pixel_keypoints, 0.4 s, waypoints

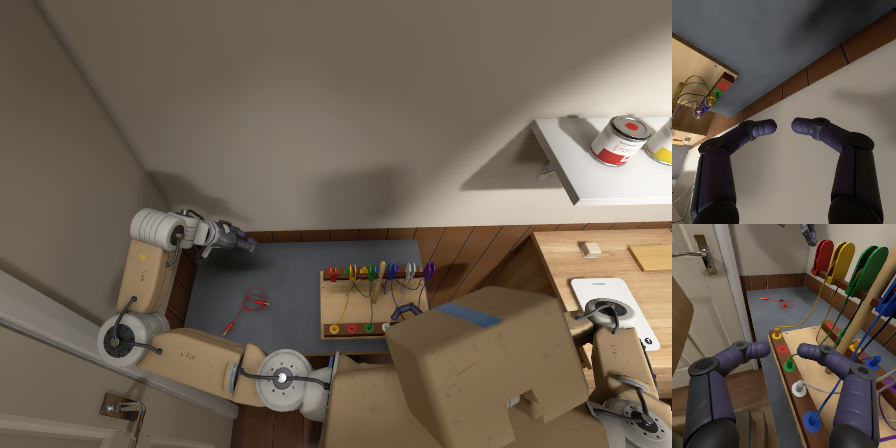R 135 256 864, -91 -7 40, 29 -78 55, 28, tips 0 -23 130, 0 22 131. L -240 39 939, 39 11 91, -77 -51 39, 15, tips 0 16 130, 0 -15 130. Base. Camera 1012, 0 -57 -82

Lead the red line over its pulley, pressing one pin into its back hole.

R600662500550664498554633502t500500500i500500500 L398556624408570608417585604t500506499i500494500 B500500500
